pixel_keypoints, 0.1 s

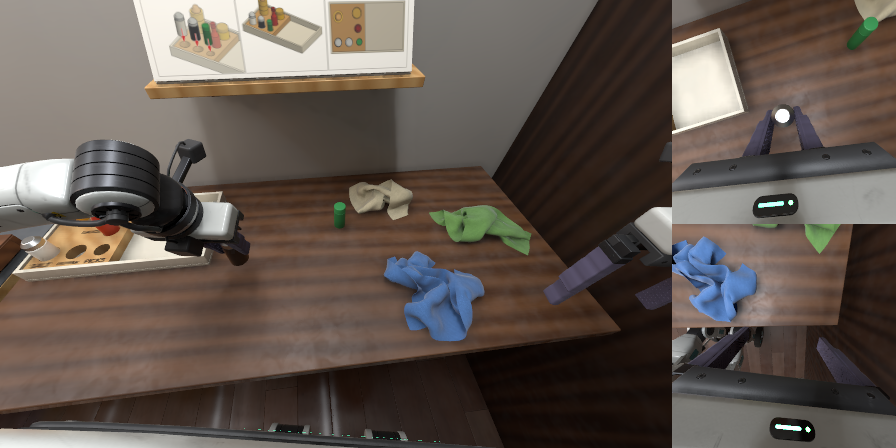R 401 109 365, 0 66 75, 100 4 -4, 128. L -203 45 477, 2 33 94, 100 3 -3, 37. Base. Head 3 49. Camera 1304, 0 -66 -75

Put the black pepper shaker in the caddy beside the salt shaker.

R849538500713603500815610500 L339504504385531507365534499 B500500500 E500499
